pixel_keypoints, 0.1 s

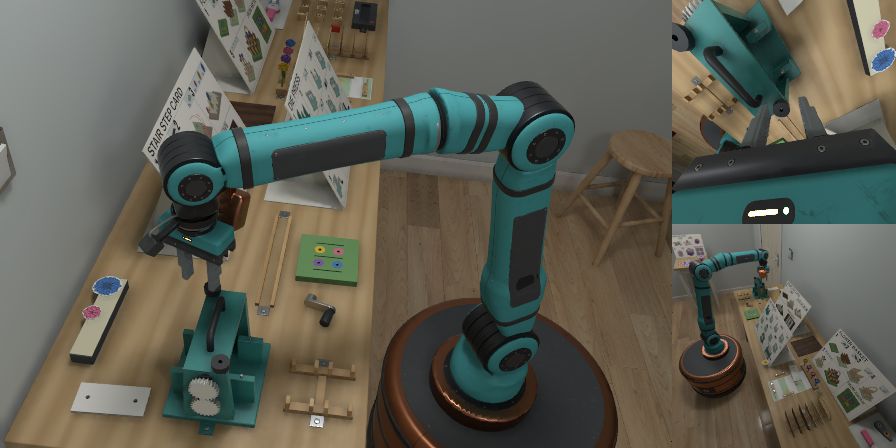R -222 86 1062, -8 74 67, -90 -34 27, 40. Camera 1783, 9 -74 -66

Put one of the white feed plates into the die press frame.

R349506489374591496337577488
